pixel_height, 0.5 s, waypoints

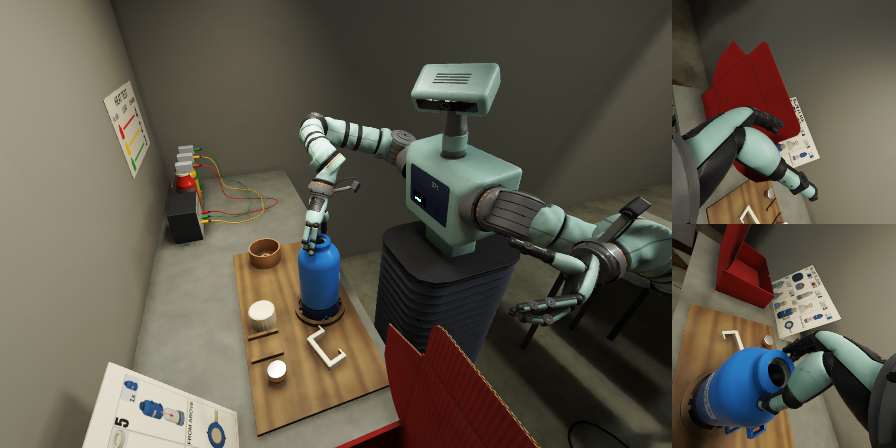R -44 457 626, 0 100 -1, -38 -1 -92, 64, tips 13 2 104, 18 85 106, 4 72 105. L 253 281 311, -98 -8 20, 21 -42 88, 81, tips 13 10 103, 18 -89 104, 3 -89 105. Base. Camera 707, 0 54 84, 100 -1 0

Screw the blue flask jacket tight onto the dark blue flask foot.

R317240249500527500474t504548487i498467501m500481495 L518274426500500500500t500500500i500500500m500500500 B500500501
